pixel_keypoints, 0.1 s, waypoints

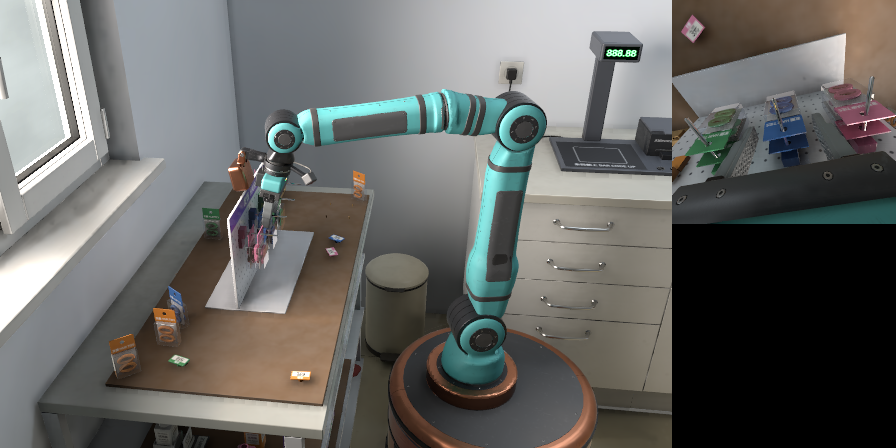R -163 -22 1624, -19 85 49, -14 47 -87, 70. Camera 1768, -1 -88 -48

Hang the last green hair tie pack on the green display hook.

R441398489438452490430476489
